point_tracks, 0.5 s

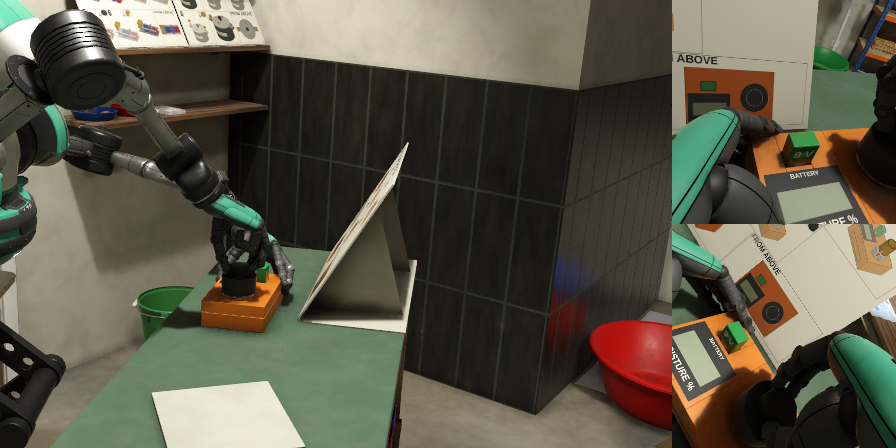R -168 70 1443, -4 96 27, 93 -6 36, 27, tips 14 27 124, 24 68 125, 6 69 125, -10 43 56, -22 41 51. L -153 106 1559, -13 82 -57, -99 -8 11, 96, tips 16 15 121, 22 -108 123, 4 -105 126, -12 -105 122, -28 -98 106. Base. Camera 572, 6 -96 -27
0: (238.2, 196.1, 1.411)
1: (224.1, 264.8, 1.435)
2: (250.5, 262.7, 1.452)
3: (0.014, 0.027, 0.124)
4: (0.024, 0.068, 0.125)
5: (0.006, 0.069, 0.125)
6: (-0.010, 0.043, 0.056)
7: (-0.022, 0.041, 0.051)
10: (263.7, 227.1, 1.627)
11: (222.0, 277.3, 1.566)
12: (283.1, 282.5, 1.553)
13: (0.016, 0.015, 0.121)
14: (0.022, -0.108, 0.123)
15: (0.004, -0.105, 0.126)
16: (-0.012, -0.105, 0.122)
17: (-0.028, -0.098, 0.106)
base: (0.000, 0.000, 0.000)

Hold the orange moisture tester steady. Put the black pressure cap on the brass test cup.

0: (239.5, 196.4, 1.415)
1: (231.9, 262.4, 1.455)
2: (244.8, 266.5, 1.435)
3: (0.018, 0.053, 0.115)
4: (0.022, 0.055, 0.121)
5: (0.006, 0.054, 0.119)
6: (-0.010, 0.042, 0.056)
7: (-0.021, 0.041, 0.052)
10: (263.0, 228.6, 1.626)
11: (221.4, 278.4, 1.565)
12: (280.1, 284.4, 1.552)
13: (0.013, -0.001, 0.124)
14: (0.019, -0.087, 0.128)
15: (0.005, -0.091, 0.127)
16: (-0.011, -0.097, 0.124)
17: (-0.028, -0.100, 0.105)
